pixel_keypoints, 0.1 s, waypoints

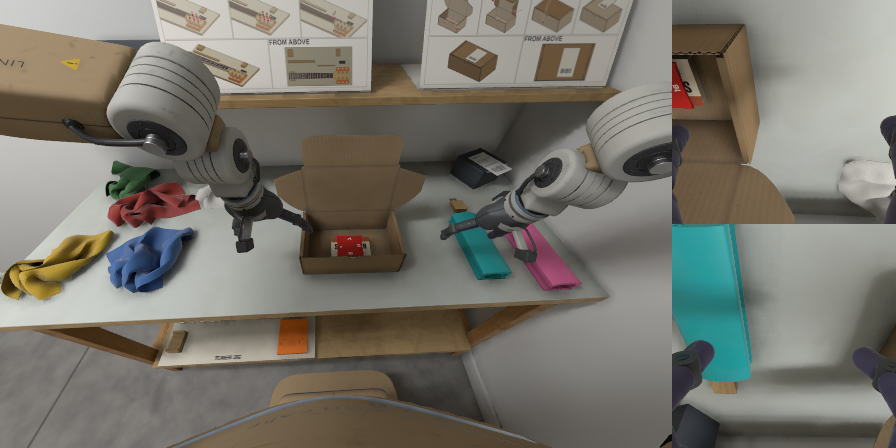R 304 26 510, -2 36 93, -100 2 -3, 95, tips 0 -56 146, 0 55 147. L -133 16 484, 6 41 91, -100 8 3, 126, tips 0 74 146, 0 -74 147. Base. Head -3 49. Camera 1312, 0 -66 -75

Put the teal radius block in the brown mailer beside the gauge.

R689488496672516498620518499t500500500i500500500 L416468500405513500471506501t500500500i500499500 B500500500
